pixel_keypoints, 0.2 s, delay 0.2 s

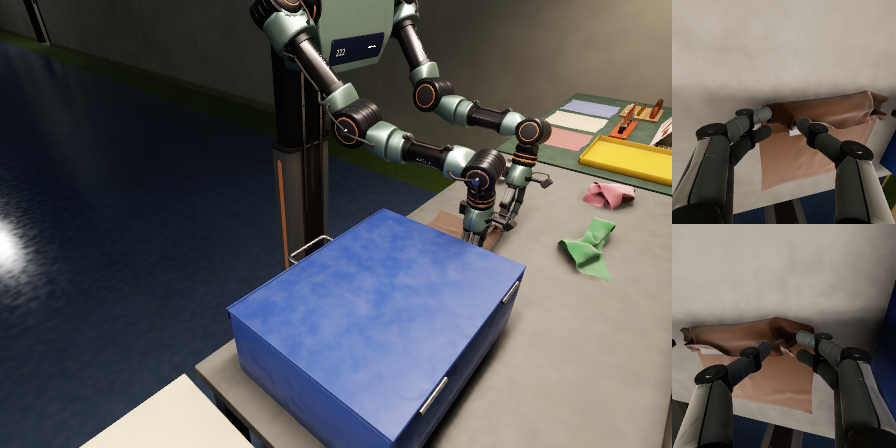R 344 60 972, 16 73 67, -64 59 -49, 27, tips 0 -23 145, 12 21 146, -12 21 146. L 474 -23 1101, -16 92 36, -64 18 -75, 27, tips 0 23 145, 12 -22 147, -12 -22 147. Base. Camera 1458, 0 -84 -54

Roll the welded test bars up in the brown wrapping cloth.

R639476502641521503630542499t500500500i500500500m500500500 L679422501663487498669481504t500500500i500500500m500499500 B398496498
